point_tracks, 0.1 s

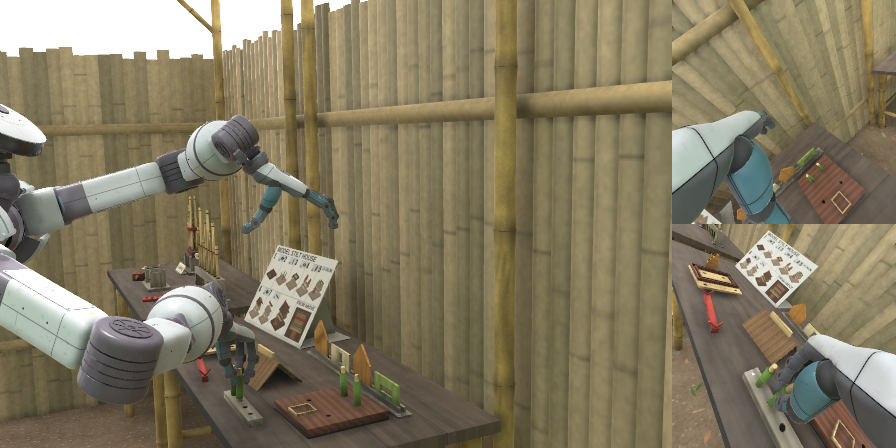R -242 379 1714, 5 98 17, 54 -17 83, 4, tips 22 47 152, 34 70 155, 9 73 154. L -105 22 1607, 2 99 13, -98 5 -20, 119, tips 21 44 130, 30 -159 130, 6 -161 132. Base. Camera 672, -3 -99 -13
0: (233.6, 329.9, 1.694)
1: (233.9, 378.2, 1.704)
2: (240.3, 374.8, 1.724)
3: (0.022, 0.047, 0.152)
4: (0.034, 0.070, 0.155)
5: (0.009, 0.073, 0.154)
10: (287.9, 180.7, 1.592)
11: (259.6, 234.1, 1.593)
12: (319.1, 230.9, 1.621)
13: (0.021, 0.044, 0.130)
14: (0.030, -0.159, 0.130)
15: (0.006, -0.161, 0.132)
base: (0.000, 0.000, 0.000)

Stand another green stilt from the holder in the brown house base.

0: (237.7, 321.1, 1.690)
1: (238.6, 369.4, 1.701)
2: (243.9, 366.6, 1.718)
3: (0.026, 0.078, 0.138)
4: (0.030, 0.053, 0.148)
5: (0.008, 0.055, 0.146)
10: (287.7, 180.6, 1.592)
11: (259.4, 234.1, 1.593)
12: (319.0, 230.9, 1.621)
13: (0.021, 0.045, 0.130)
